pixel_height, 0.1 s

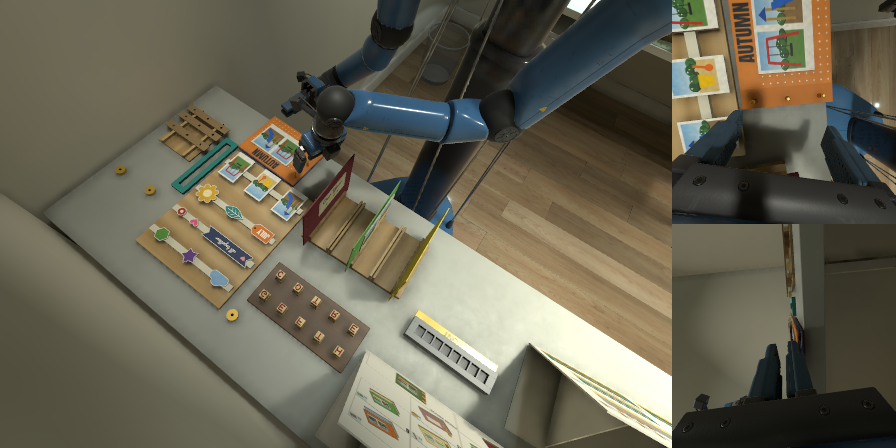R -84 761 762, -72 -1 -70, -8 99 6, 12. L 3 700 545, -16 97 21, 80 0 60, 94. Base. Camera 788, 7 89 46, 100 -8 0

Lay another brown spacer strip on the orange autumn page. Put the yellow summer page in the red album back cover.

R283105031503502501518 L318155099497505500460 B500500500
